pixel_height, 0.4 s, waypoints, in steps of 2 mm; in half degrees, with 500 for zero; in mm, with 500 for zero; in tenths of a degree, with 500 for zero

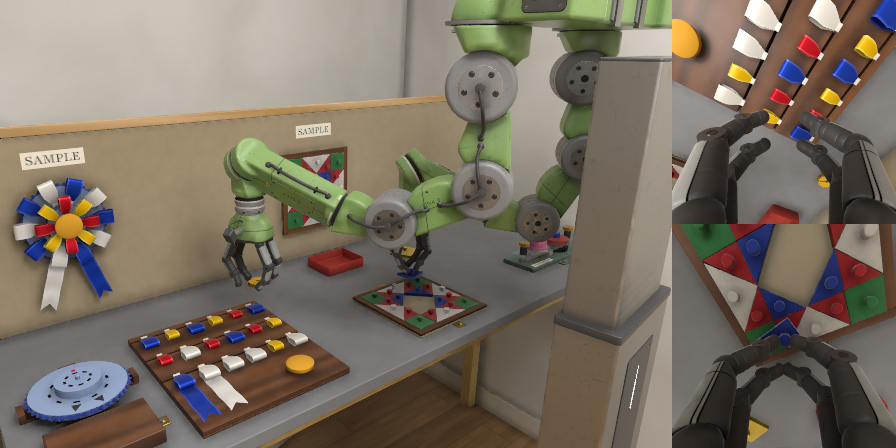R 188 528 1281, 1 100 2, -96 1 -28, 8, tips 18 -10 147, 18 13 147, -18 4 146, -18 -6 146. L -173 466 1049, 0 100 0, -92 0 39, 33, tips 18 24 146, 18 -24 146, -18 -24 147, -18 24 146. Base. Camera 1452, 0 31 95, 100 0 0

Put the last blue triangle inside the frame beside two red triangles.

R414282458499521500492t500512495i500481492m500485492r500514493 L252278493t500500501i500500500m500500500r500499500 B500500500
